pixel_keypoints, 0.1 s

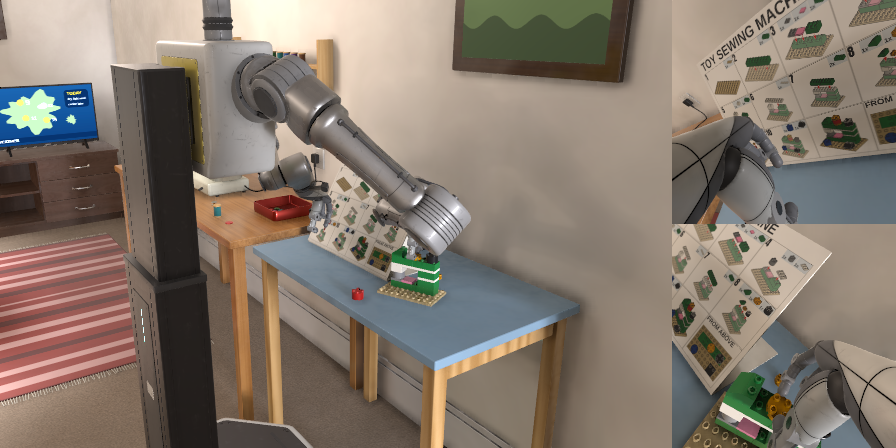R 215 86 1627, -10 92 38, 57 -26 78, 12, tips 16 31 122, 25 69 124, 7 49 68, -11 46 61. L -45 15 1817, 1 95 31, -44 28 -85, 29, tips 15 -19 122, 17 -81 123, 7 -47 80, -11 -44 71. Base. Camera 687, -1 -95 -31

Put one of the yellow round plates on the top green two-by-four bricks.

R586490502577554505580551499t502524491i497477488m500500500r500501499 L483448500481509502488504498t500500500i500499500m500500500r500500500 B500500500
